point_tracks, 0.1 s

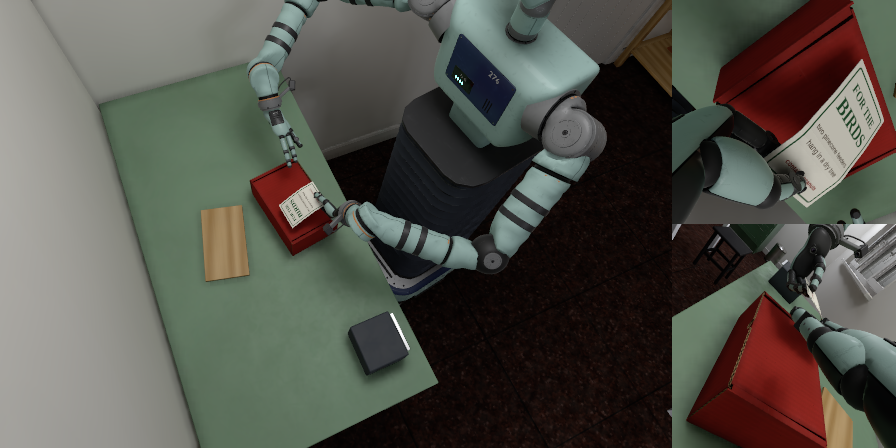R -147 -221 1300, 0 56 83, 34 78 -53, 24, tips 47 87 62, 23 120 81, 4 128 86. L -48 -72 1202, -69 -64 34, -11 -38 -92, 0, tips 13 -35 104, 18 -44 105, 4 -44 105. Base. Camera 1225, 7 -42 -91
0: (278.9, 113.2, 1.201)
1: (281.0, 140.1, 1.312)
2: (285.4, 150.8, 1.288)
3: (0.047, 0.087, 0.062)
4: (0.023, 0.120, 0.081)
5: (0.004, 0.128, 0.086)
10: (348.6, 224.8, 1.161)
11: (316.1, 194.0, 1.193)
12: (317.2, 197.3, 1.212)
13: (0.013, -0.035, 0.104)
14: (0.018, -0.044, 0.105)
15: (0.004, -0.044, 0.105)
base: (0.000, 0.000, 0.000)

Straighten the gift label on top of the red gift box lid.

0: (265.1, 114.4, 1.200)
1: (267.9, 140.2, 1.312)
2: (271.2, 151.4, 1.290)
5: (0.003, 0.128, 0.087)
10: (339.0, 212.1, 1.173)
11: (306.6, 182.5, 1.206)
12: (308.0, 186.0, 1.225)
13: (0.014, -0.045, 0.101)
14: (0.017, -0.036, 0.102)
15: (0.004, -0.040, 0.103)
